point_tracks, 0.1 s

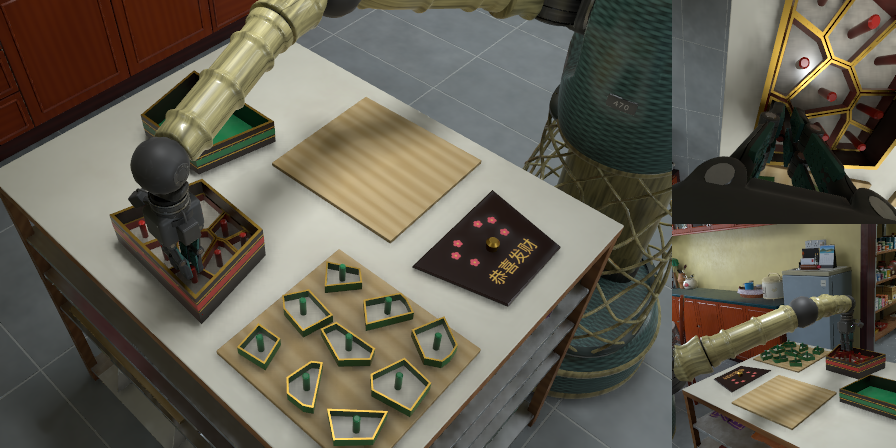R -263 65 1242, 1 66 75, 72 -53 46, 11. Base. Camera 1049, 0 -67 -74
0: (172.7, 214.0, 1.152)
1: (177.8, 264.9, 1.235)
2: (192.0, 255.3, 1.249)
base: (0.000, 0.000, 0.000)

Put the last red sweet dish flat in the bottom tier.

0: (173.1, 216.3, 1.156)
1: (180.7, 265.2, 1.241)
2: (189.9, 258.9, 1.251)
